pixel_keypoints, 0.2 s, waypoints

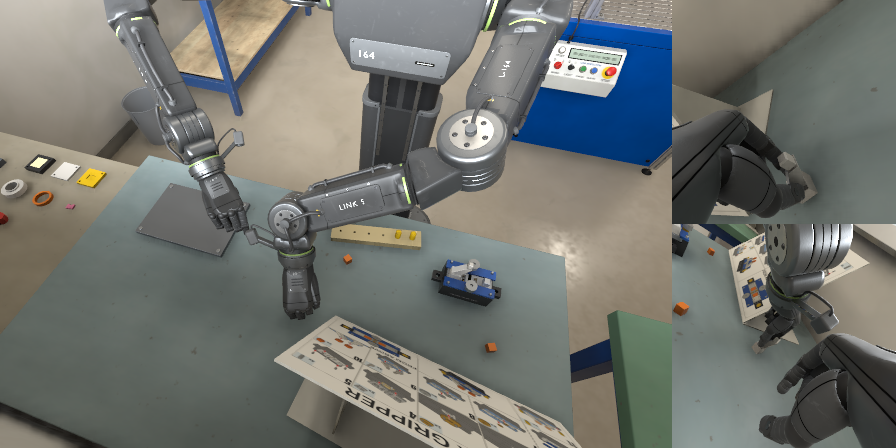R -184 3 688, 15 68 72, 45 60 -66, 14, tips 12 21 105, 12 58 105, 5 36 62, -8 33 56, -18 33 50. L -75 163 666, 1 54 84, -7 -84 54, 1, tips 13 -28 104, 14 -48 105, 6 -37 57, -8 -34 51, -17 -33 46. Base. Camera 677, -1 -54 -84

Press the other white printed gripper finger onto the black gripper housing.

R384432500405493503410510497t500500500i500500500m500500500r500500500l499500499 L453587498460618496461630501t501488496i502511496m500500499r500500498l500500498 B500500500
